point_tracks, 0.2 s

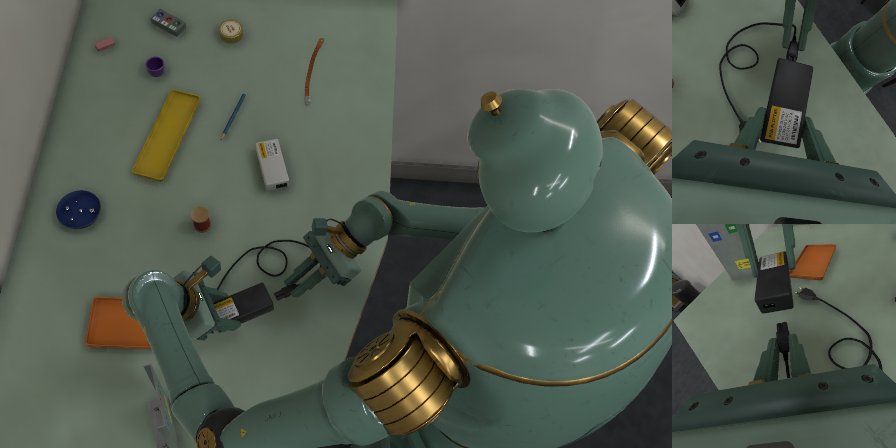R -77 116 1620, -72 63 28, -50 -76 42, 15. L -198 158 1563, 48 20 86, 43 80 -42, 50. Base. Camera 1551, 2 -49 -87
0: (340.6, 244.9, 1.587)
1: (298.7, 292.4, 1.613)
2: (289.7, 277.5, 1.628)
10: (184.0, 302.3, 1.460)
11: (232.9, 326.7, 1.548)
12: (218.5, 294.3, 1.578)
base: (0.000, 0.000, 0.000)

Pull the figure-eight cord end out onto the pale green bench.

0: (335.8, 255.6, 1.611)
1: (292.4, 298.7, 1.640)
2: (287.3, 290.3, 1.648)
10: (183.3, 299.8, 1.462)
11: (230.7, 326.5, 1.547)
12: (222.2, 297.4, 1.574)
